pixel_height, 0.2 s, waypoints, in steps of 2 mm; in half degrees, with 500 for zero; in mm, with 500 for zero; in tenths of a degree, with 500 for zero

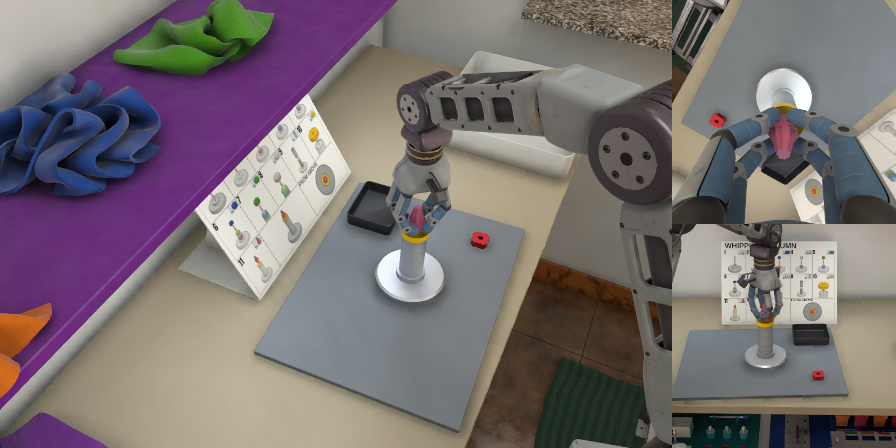R 139 804 814, 0 100 -1, -96 0 -28, 6, tips 20 -11 146, 18 11 145, -18 12 146, -18 -11 145. Base. Camera 1821, 0 71 71, 100 1 0

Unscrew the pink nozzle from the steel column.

R416219509499439501494t499508496i500489495m500484493r500513494 B500500500
